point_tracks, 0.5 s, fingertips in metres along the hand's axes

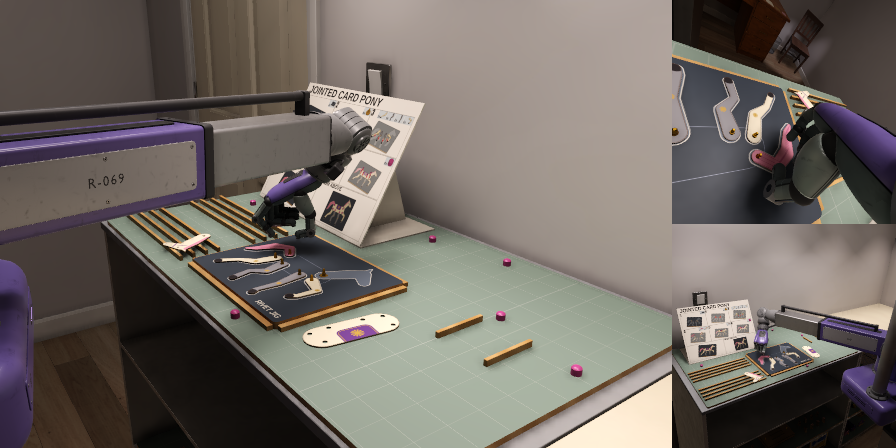R -93 28 1167, -1 95 31, -100 -4 6, 17, tips 17 22 105, 17 73 105, 6 36 86, -9 32 78, -18 32 70. Base. Camera 452, 0 -94 -33
0: (283.8, 175.0, 1.130)
1: (294.5, 238.7, 1.166)
2: (274.4, 237.9, 1.168)
3 thumb: (0.017, 0.022, 0.105)
4 index: (0.017, 0.073, 0.105)
5 middle: (0.006, 0.036, 0.086)
6 ring: (-0.009, 0.032, 0.078)
7 little: (-0.018, 0.032, 0.070)
base: (0.000, 0.000, 0.000)

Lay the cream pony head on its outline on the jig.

0: (266.5, 170.4, 1.133)
1: (275.3, 235.4, 1.162)
2: (260.6, 230.7, 1.184)
4 index: (0.016, 0.074, 0.105)
5 middle: (0.006, 0.036, 0.087)
6 ring: (-0.008, 0.032, 0.077)
7 little: (-0.017, 0.032, 0.070)
